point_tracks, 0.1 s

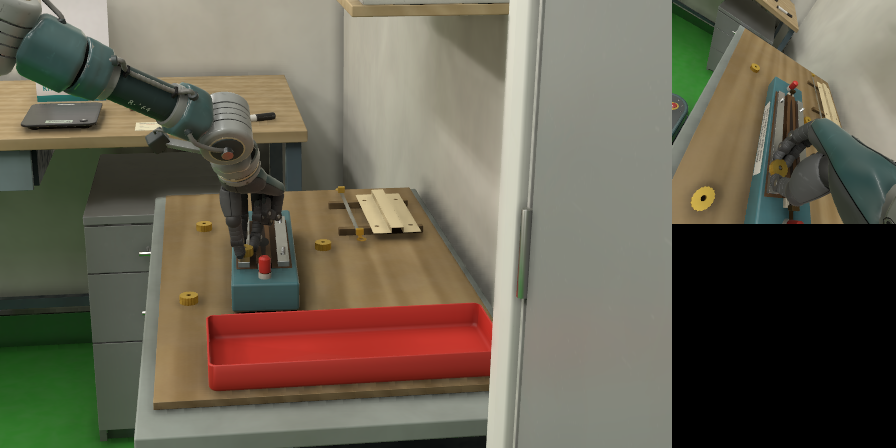R -130 29 1588, 0 95 32, 24 -31 92, 16, tips 15 30 124, 24 61 125, 5 61 125, -10 43 56, -22 42 50. Base. Camera 623, 0 -95 -32
0: (240.3, 162.0, 1.549)
1: (238.9, 247.9, 1.571)
2: (246.9, 239.5, 1.604)
3: (0.015, 0.030, 0.124)
4: (0.024, 0.061, 0.125)
5: (0.005, 0.061, 0.125)
6: (-0.010, 0.043, 0.056)
7: (-0.022, 0.042, 0.050)
base: (0.000, 0.000, 0.000)

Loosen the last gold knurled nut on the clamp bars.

0: (240.0, 162.4, 1.550)
1: (243.7, 246.4, 1.580)
2: (241.5, 241.4, 1.599)
3: (0.017, 0.055, 0.115)
4: (0.022, 0.050, 0.121)
5: (0.005, 0.047, 0.119)
7: (-0.021, 0.041, 0.051)
